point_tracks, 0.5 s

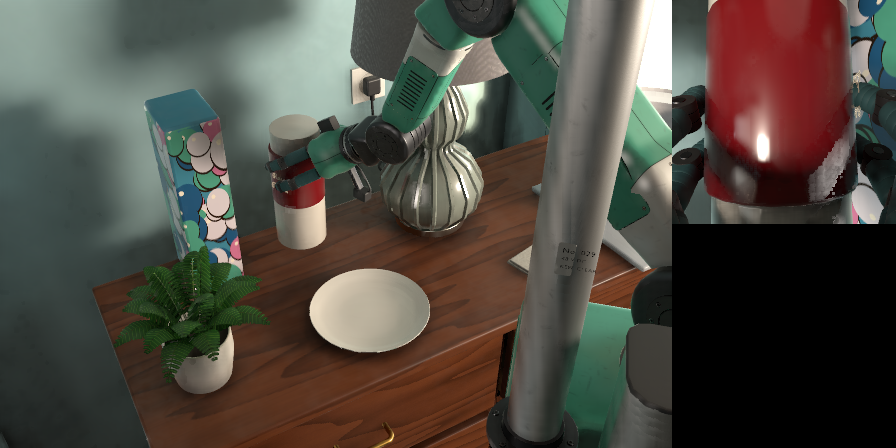R -66 -103 1229, -62 12 78, -65 47 -59, 84, tips 19 -52 148, 18 48 147, -18 47 148, -18 -51 147. Camera 854, -4 -80 -60
0: (340.0, 148.2, 1.136)
1: (316.3, 149.4, 1.260)
2: (274.2, 175.5, 1.199)
3: (0.019, -0.052, 0.148)
4: (0.018, 0.048, 0.147)
5: (-0.018, 0.047, 0.148)
6: (-0.018, -0.051, 0.147)

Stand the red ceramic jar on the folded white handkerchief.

0: (388.2, 166.9, 1.086)
1: (378.2, 163.6, 1.213)
2: (331.5, 179.8, 1.180)
3: (0.018, -0.028, 0.146)
4: (0.018, 0.008, 0.140)
5: (-0.018, 0.009, 0.140)
6: (-0.018, -0.008, 0.140)
